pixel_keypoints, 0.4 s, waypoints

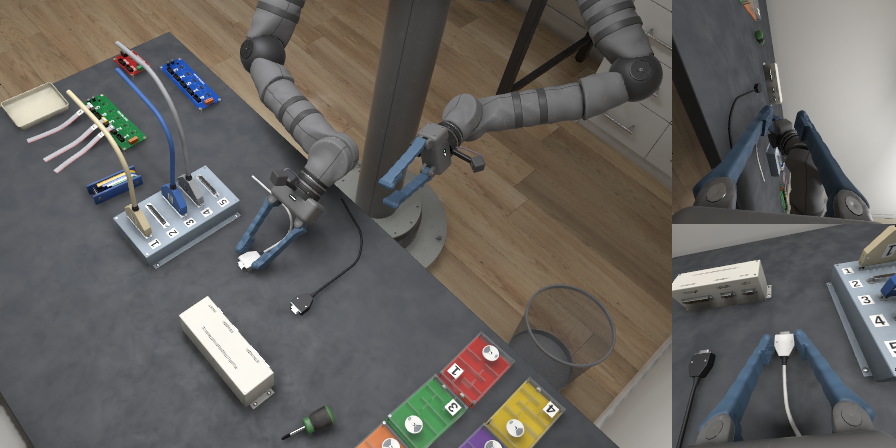R -164 61 1233, -64 77 7, -70 -62 37, 32. L 107 -63 1217, -66 64 -40, -22 -67 -71, 36. Camera 1073, 8 -57 -82

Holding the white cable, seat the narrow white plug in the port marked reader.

R457465476420542480413532471 L591395500
